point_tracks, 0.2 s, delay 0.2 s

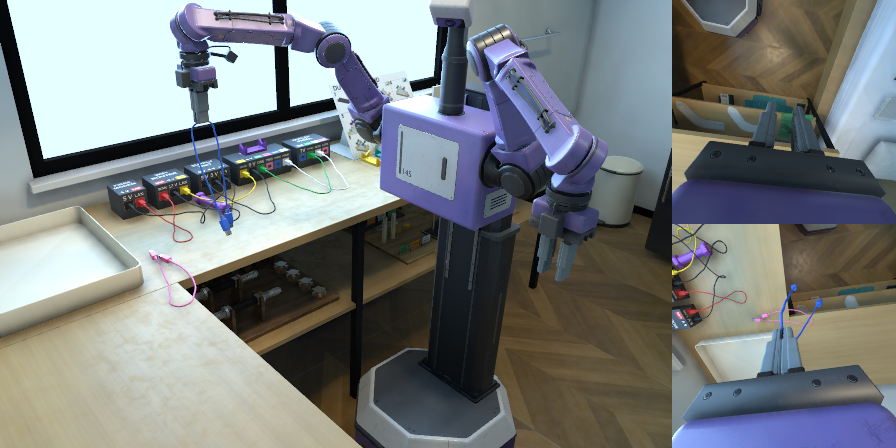R -318 -252 1388, 0 90 45, 69 32 -65, 3. L 378 77 1021, 0 89 45, 63 35 -69, 24. Base. Camera 801, 0 -89 -45
0: (194.8, 64.6, 1.334)
1: (197.5, 115.2, 1.395)
2: (202.8, 117.3, 1.380)
10: (565.0, 204.7, 0.966)
11: (564.1, 272.5, 1.006)
12: (541.7, 262.4, 1.036)
base: (0.000, 0.000, 0.000)

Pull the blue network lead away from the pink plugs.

0: (194.8, 64.6, 1.334)
1: (197.8, 115.4, 1.394)
2: (202.4, 117.1, 1.381)
10: (564.9, 204.8, 0.966)
11: (563.9, 272.6, 1.005)
12: (541.5, 262.5, 1.036)
base: (-0.048, 0.000, 0.000)
